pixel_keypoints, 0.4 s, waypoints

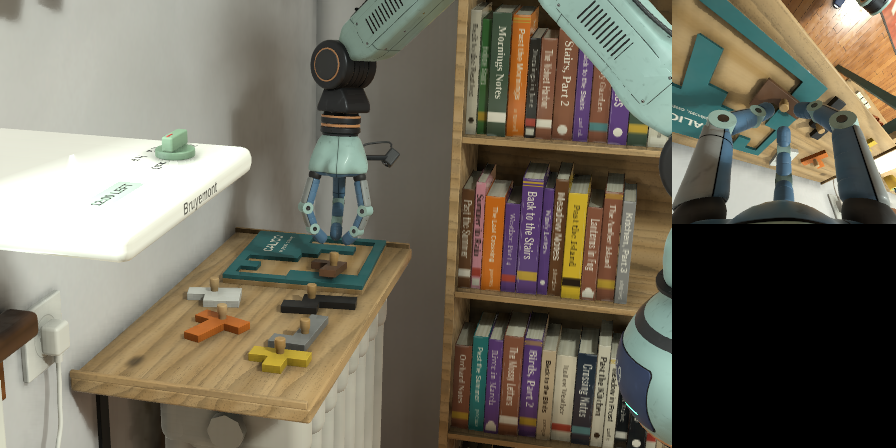R -1 14 1685, -5 99 16, -6 15 -99, 27, tips 0 -22 147, 19 11 147, -19 10 146. Camera 1443, 1 -95 -31

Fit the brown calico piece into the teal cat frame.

R501424503498538503496546503t500501500i500500500m501500500
